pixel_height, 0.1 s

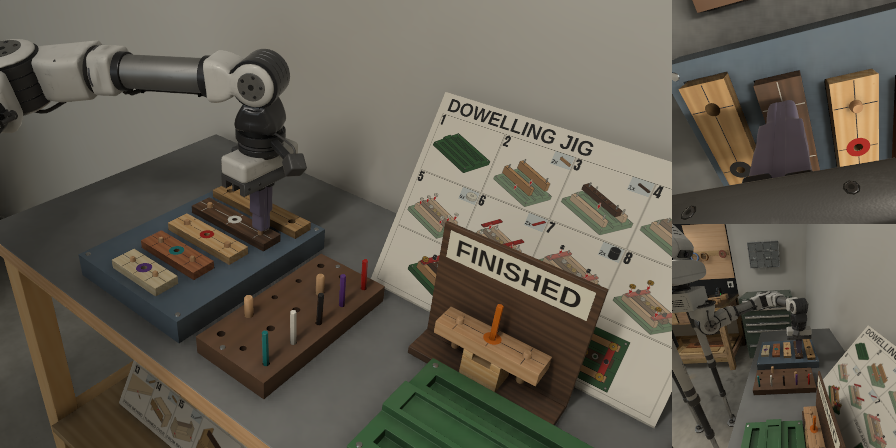R -86 525 820, -1 100 0, -63 0 -78, 0. Base. Camera 571, 3 54 84, 100 -5 0

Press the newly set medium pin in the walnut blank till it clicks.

R260220046500500500501 B500500500
